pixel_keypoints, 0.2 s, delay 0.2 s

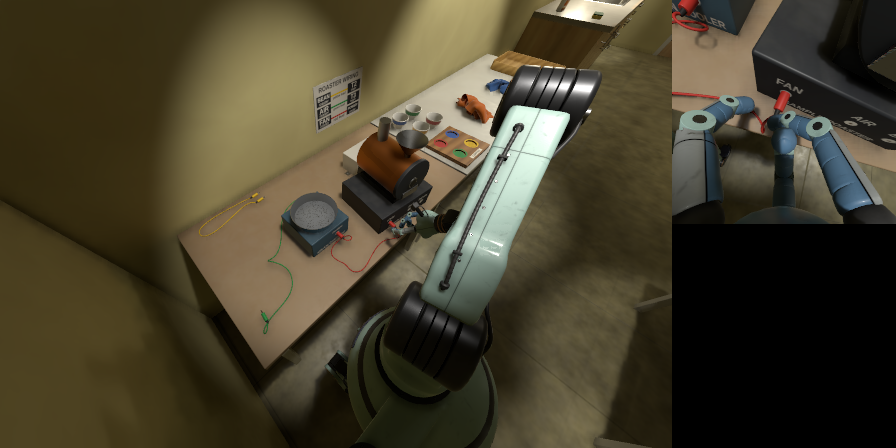R 246 4 857, -53 3 85, 78 -38 50, 36, tips 0 -46 146, -1 -11 136, 18 -10 95. Base. Camera 772, 0 -58 -82

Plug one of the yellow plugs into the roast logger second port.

R595481436563498448570487441t500508497i502512505m500500501 B500500500
